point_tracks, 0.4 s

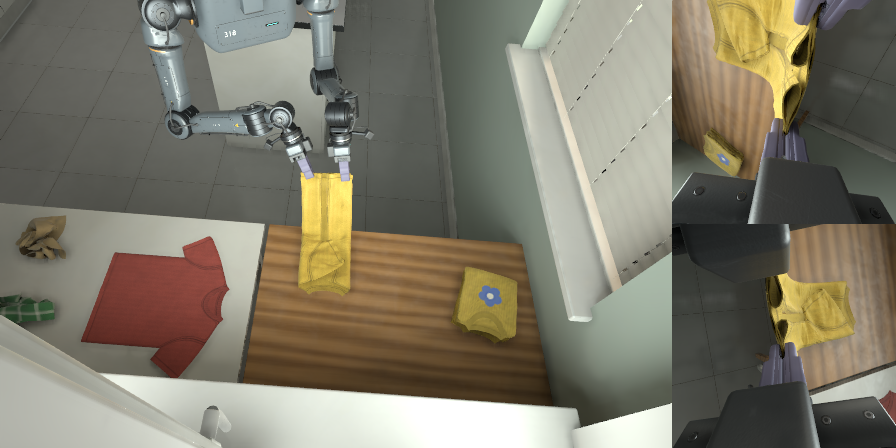R -86 -162 1412, 36 79 50, -3 54 -84, 4. L 30 -154 1412, 11 83 54, 4 -55 84, 5. Base. Camera 2093, 5 -53 -84
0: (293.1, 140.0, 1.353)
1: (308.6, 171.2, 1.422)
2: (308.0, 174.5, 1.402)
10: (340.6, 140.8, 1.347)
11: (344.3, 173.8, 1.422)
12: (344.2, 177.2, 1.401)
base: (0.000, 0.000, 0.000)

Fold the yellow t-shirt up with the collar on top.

0: (293.2, 140.0, 1.351)
1: (308.6, 171.3, 1.420)
2: (308.1, 174.2, 1.402)
10: (340.7, 140.6, 1.344)
11: (344.4, 173.5, 1.420)
12: (344.3, 177.0, 1.400)
